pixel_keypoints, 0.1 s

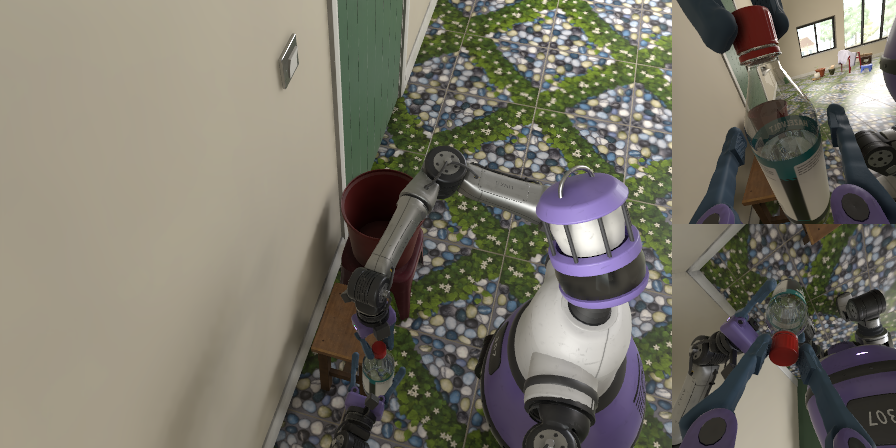R 95 276 1489, 14 71 70, 89 -39 22, 32. L 100 336 1572, 34 -79 51, 94 26 -22, 100. Camera 2177, -4 -56 -83

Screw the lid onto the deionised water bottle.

R536632498533687499549675498 L522792493563733493514709493
